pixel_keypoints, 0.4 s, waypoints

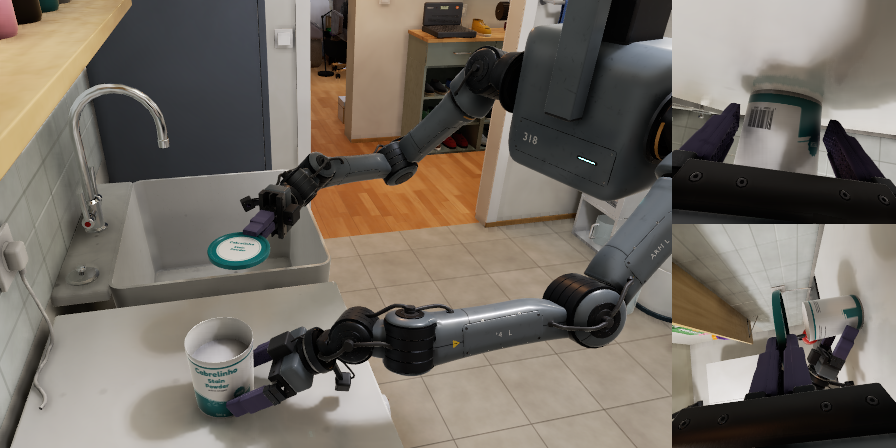R -155 20 982, -35 47 -81, -1 86 50, 9. L -145 254 849, -84 43 33, -9 48 -87, 94. Base. Camera 1525, 2 -87 -49

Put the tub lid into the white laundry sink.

R466436622435463646436475640 L552630430479717430487640437 B500500500
